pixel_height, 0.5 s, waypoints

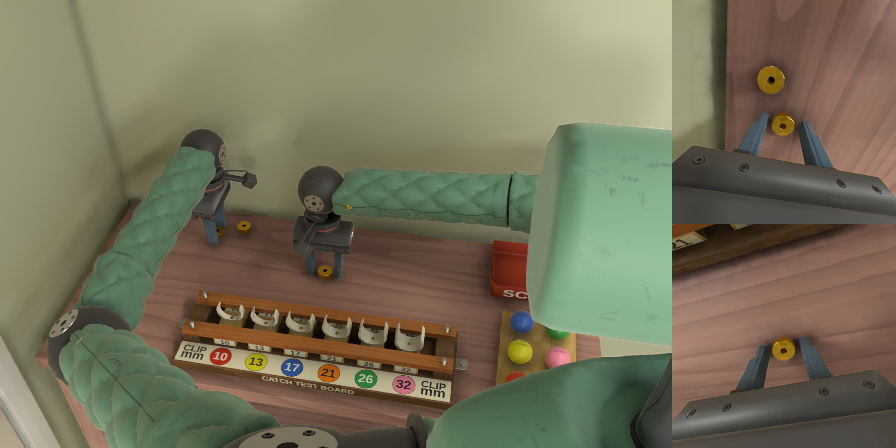R -36 1002 970, 0 100 0, -98 0 19, 44. L -270 1002 1092, 0 100 0, -20 0 -98, 44. Base. Camera 1022, -1 67 74, 100 1 0

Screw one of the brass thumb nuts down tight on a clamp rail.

R324270016500500500476 L216230016500500500476 B500500500
